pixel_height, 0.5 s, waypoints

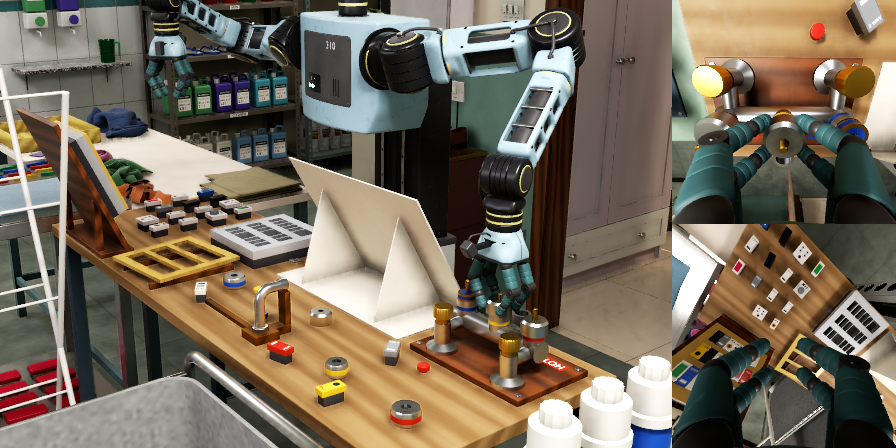R -399 329 2069, 0 100 0, 97 0 -26, 27, tips 19 -22 131, 19 22 131, -19 22 131, -19 -22 131. L 271 573 1341, 0 100 0, -59 0 81, 24, tips 19 20 130, 19 -20 130, -19 -19 130, -19 21 130. Base. Camera 684, 0 31 95, 100 1 0

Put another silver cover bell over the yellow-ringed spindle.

R170091355500500500500t500500500i500500500m500500500r500500500 L498307102500500500485t500489496i500518493m500517493r500483494 B500500500
